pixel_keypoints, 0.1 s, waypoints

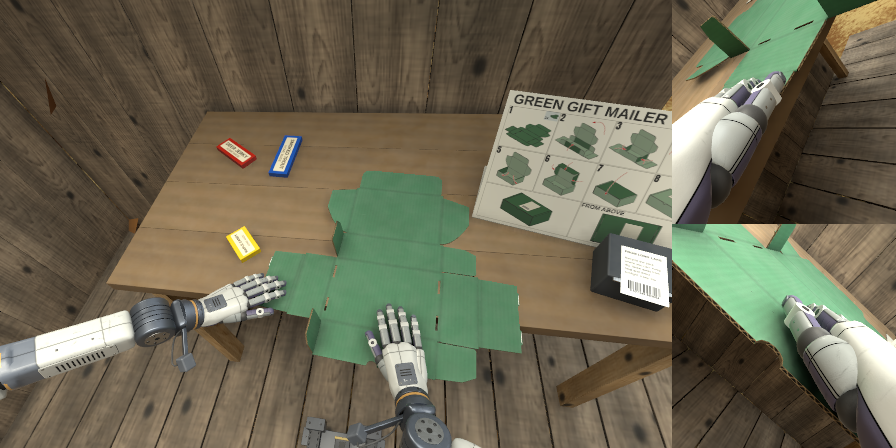R 118 286 752, 6 23 97, -12 -96 24, 28, tips 56 104 74, 27 142 99, 5 152 104, -18 143 99, -40 124 84. L -196 220 828, 31 45 83, -79 61 -4, 30, tips 56 -104 74, 27 -144 97, 5 -154 100, -17 -145 97, -40 -123 85. Base. Camera 1533, -10 -60 -80

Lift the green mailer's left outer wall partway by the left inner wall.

R560709508555711506552688503t500500500i500497503m506485513r499499502l500500500 L389621520411649517425632517t500500500i500501500m500501502r500500501l500500500 B500500500
